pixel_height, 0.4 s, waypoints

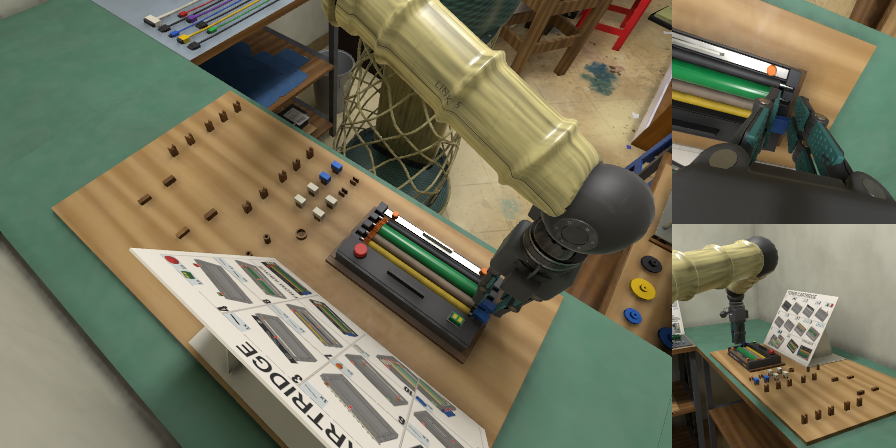R 253 503 185, 1 100 0, 78 0 -63, 21. Camera 585, 1 85 52, 100 -1 0

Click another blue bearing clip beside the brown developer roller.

R495295073500500500479
